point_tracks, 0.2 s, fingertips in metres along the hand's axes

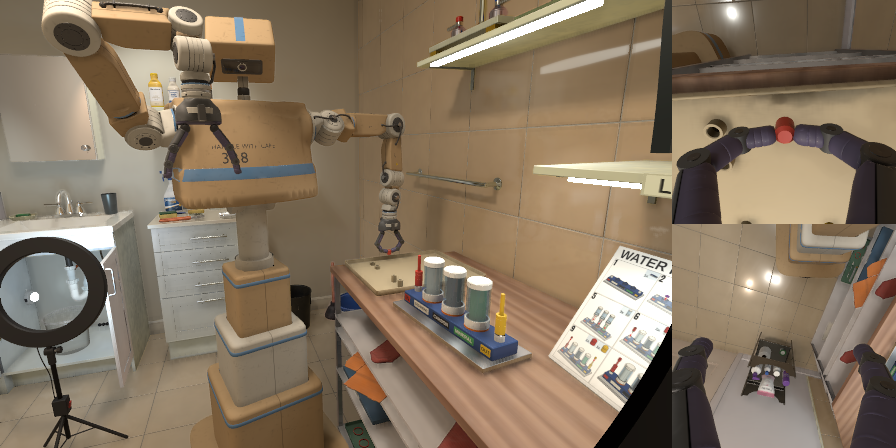R -291 -120 798, 2 98 22, 86 -13 49, 126, tips 0 -74 146, 0 74 147. L 218 120 1487, 2 98 21, 96 -7 26, 12, tips 0 15 129, 0 -13 130. Base. Camera 1286, -2 -98 -22
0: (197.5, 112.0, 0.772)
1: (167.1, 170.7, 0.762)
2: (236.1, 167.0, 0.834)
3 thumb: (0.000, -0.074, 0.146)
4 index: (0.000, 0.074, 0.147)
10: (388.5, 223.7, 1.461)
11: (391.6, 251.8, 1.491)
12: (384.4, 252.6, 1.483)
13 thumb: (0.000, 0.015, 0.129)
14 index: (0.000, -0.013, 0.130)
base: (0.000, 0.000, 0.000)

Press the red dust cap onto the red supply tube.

0: (197.5, 112.0, 0.772)
1: (167.2, 170.7, 0.762)
2: (236.2, 167.0, 0.834)
10: (388.7, 223.7, 1.455)
11: (390.5, 252.1, 1.483)
12: (386.0, 252.5, 1.478)
13 thumb: (0.000, 0.010, 0.126)
14 index: (0.000, -0.004, 0.126)
